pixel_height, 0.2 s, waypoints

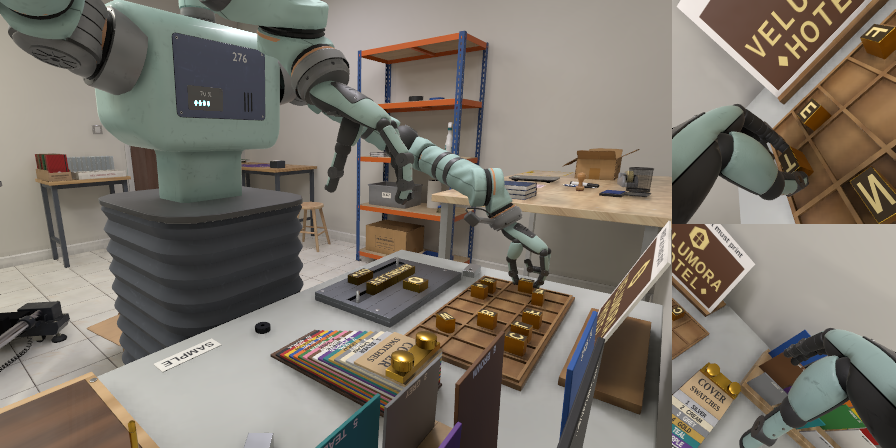R 32 53 415, 0 100 0, 76 0 -65, 81, tips 13 -10 103, 18 89 104, 3 90 105. L 372 275 699, 0 100 0, -80 0 60, 12, tips 13 -22 104, 13 -56 105, 6 -37 62. Base. Camera 303, 0 22 98, 100 0 0

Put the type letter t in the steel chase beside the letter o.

R365187250 L526280028500500500488t501488496i502512496m500500498
